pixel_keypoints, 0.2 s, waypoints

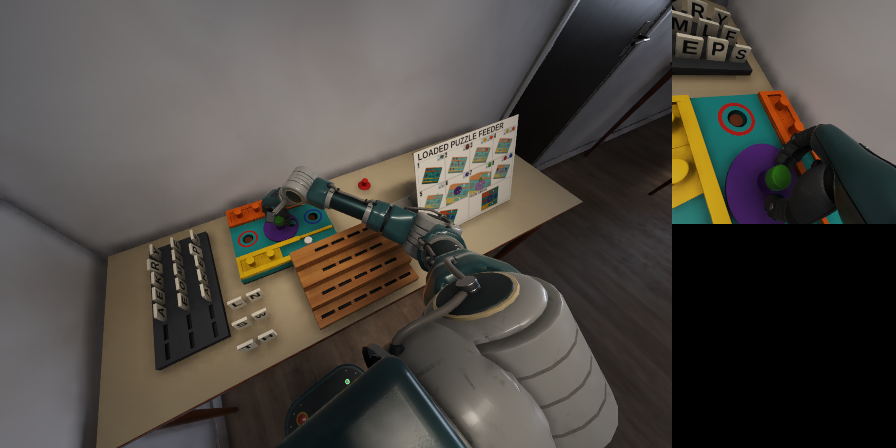R -179 -15 768, 2 57 82, -85 -42 31, 39, tips 16 20 125, 24 74 126, 7 74 125, -10 40 65, -21 39 58. Base. Head -34 54. Camera 694, 0 -58 -82

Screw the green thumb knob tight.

R434453500450492509435490491t500500500i500500500m500500500r500500500l501500501 B500500500 E501500
